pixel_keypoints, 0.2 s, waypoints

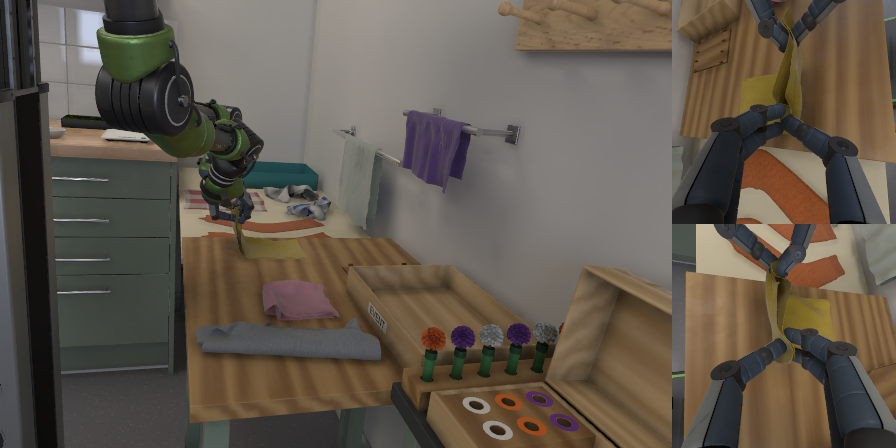R -233 -16 1246, 12 54 84, 92 -37 11, 0, tips 0 -5 142, 12 7 145, -12 7 145. L -257 -47 1341, 44 88 -20, -90 43 -9, 0, tips 0 5 141, 12 -7 144, -12 -7 145. Camera 455, 10 -95 -28

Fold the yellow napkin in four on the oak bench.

R378455501385503500394500500t500508496i500492496m500491496 L374420501384485500391481501t500492496i500507497m500508497
